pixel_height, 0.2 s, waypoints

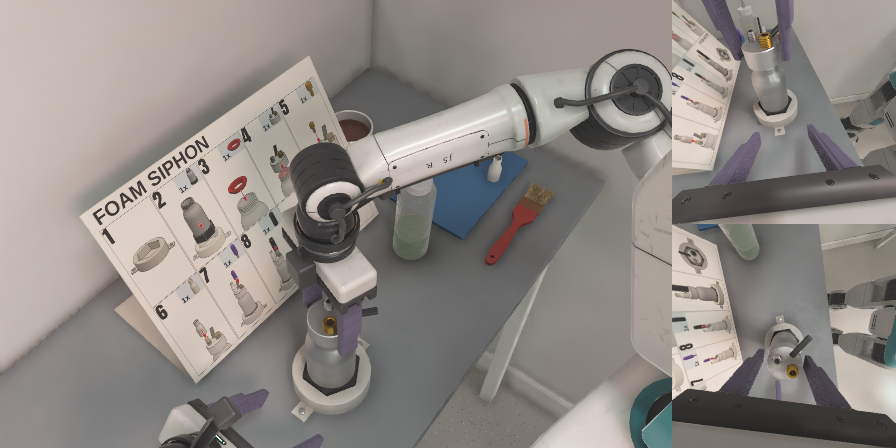R -13 748 448, 0 100 0, 54 0 -84, 72. L -72 845 353, 47 69 55, 76 0 -65, 86. Base. Camera 909, -1 78 63, 100 1 0

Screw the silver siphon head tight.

R329316168500495500500 L284421064 B499500500
